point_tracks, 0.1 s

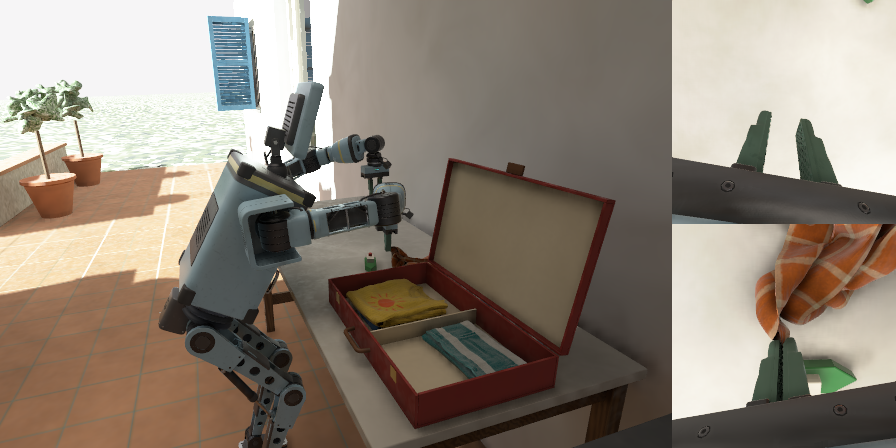R 202 93 1669, 5 95 31, 16 30 -94, 2. L 166 -130 1819, 4 95 31, -95 14 -29, 26. Base. Camera 1480, -3 -95 -31
0: (386.6, 217.4, 1.632)
1: (386.0, 245.9, 1.679)
2: (387.6, 247.8, 1.658)
10: (373.9, 164.3, 1.782)
11: (369.2, 193.0, 1.812)
12: (379.2, 191.8, 1.826)
base: (0.000, 0.000, 0.000)

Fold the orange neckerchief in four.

0: (385.1, 214.4, 1.624)
1: (384.5, 243.2, 1.670)
2: (386.3, 245.0, 1.651)
10: (373.8, 164.4, 1.782)
11: (369.2, 193.0, 1.812)
12: (379.1, 191.8, 1.826)
